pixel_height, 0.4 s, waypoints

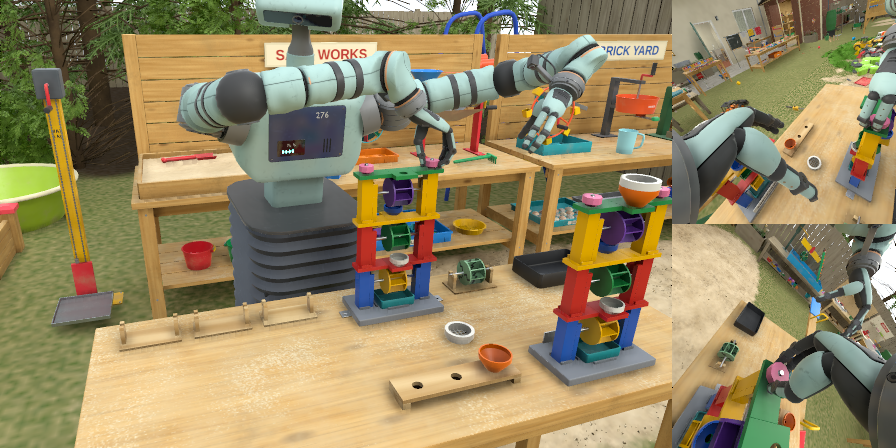R 198 265 1028, 0 100 1, 100 0 1, 19, tips 10 22 104, 19 55 105, 3 54 104. L 372 212 999, -49 87 10, 21 0 98, 81, tips 13 10 103, 18 -89 104, 3 -90 105. Base. Camera 594, 0 37 93, 100 -1 0

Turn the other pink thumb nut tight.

R432161328500580501485t510540478i498472486m501488494 L525139381 B500500500
